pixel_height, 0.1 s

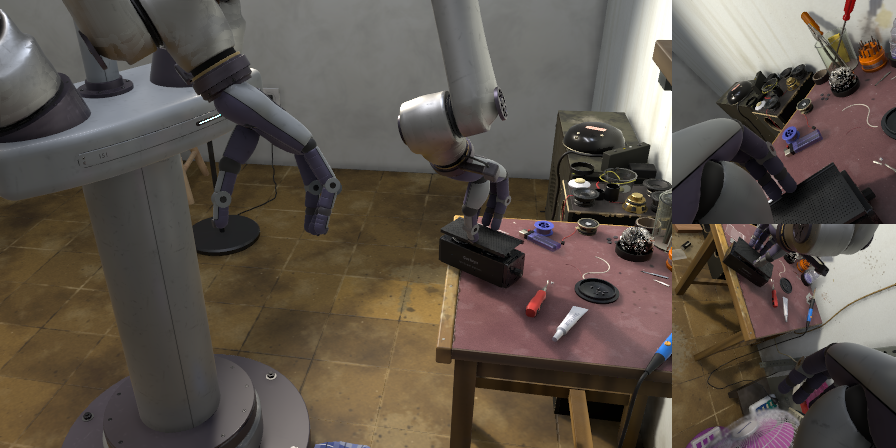R -91 350 657, -13 91 -40, 95 23 22, 90, tips 17 -2 137, 27 104 138, 6 104 138, -17 105 134. L 218 525 931, 5 100 3, -68 6 -73, 35, tips 15 -25 137, 25 -75 138, 5 -78 138, -13 -69 134. Camera 606, -2 48 88, 100 4 0

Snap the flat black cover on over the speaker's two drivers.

R268217256500500500501t499500500i500500500m500500500r500500500 L482229075500500500485t503480495i499512497m500507498r500500500
